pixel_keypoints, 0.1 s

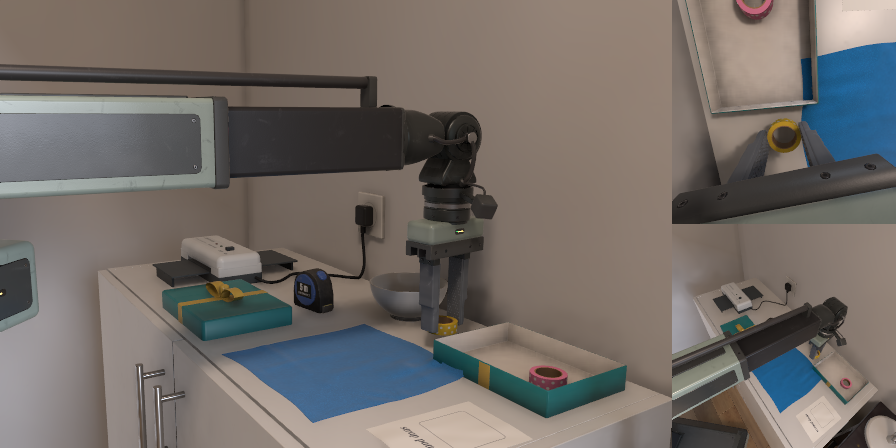R 151 134 915, -1 99 17, -77 10 -63, 43. Camera 330, 0 -99 -17

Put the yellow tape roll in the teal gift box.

R609486494619605493592616496
